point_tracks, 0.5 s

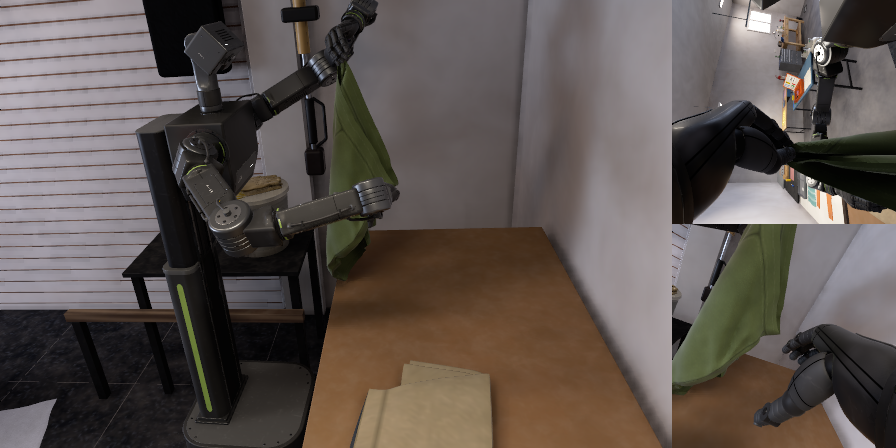R 98 -35 1253, 1 56 83, 37 -77 52, 74, tips 13 -4 104, 18 83 105, 3 82 105, -10 83 102, -22 80 90. L 15 -419 1335, 19 94 -28, 88 -4 48, 0, tips 14 -39 102, 16 -48 106, 4 -43 104, -10 -41 102, -23 -42 92. Base. Camera 888, -8 -90 -43
0: (378.6, 177.0, 1.153)
1: (369.1, 223.4, 1.229)
2: (381.9, 193.9, 1.277)
3: (0.013, -0.004, 0.104)
4: (0.018, 0.083, 0.105)
5: (0.003, 0.082, 0.105)
6: (-0.010, 0.083, 0.102)
7: (-0.022, 0.080, 0.090)
10: (332.0, 21.3, 1.368)
11: (344.1, 60.6, 1.339)
12: (337.3, 59.8, 1.330)
13: (0.014, -0.039, 0.102)
14: (0.016, -0.048, 0.106)
15: (0.004, -0.043, 0.104)
16: (-0.010, -0.041, 0.102)
17: (-0.023, -0.042, 0.092)
base: (0.000, 0.000, 0.000)

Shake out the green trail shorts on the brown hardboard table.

0: (381.2, 175.5, 1.152)
1: (369.5, 222.6, 1.224)
2: (382.0, 193.3, 1.276)
5: (0.003, 0.083, 0.105)
7: (-0.023, 0.082, 0.089)
10: (327.1, 22.3, 1.364)
11: (340.3, 60.9, 1.334)
12: (333.2, 60.5, 1.326)
13: (0.015, -0.053, 0.095)
14: (0.017, -0.035, 0.100)
15: (0.004, -0.040, 0.102)
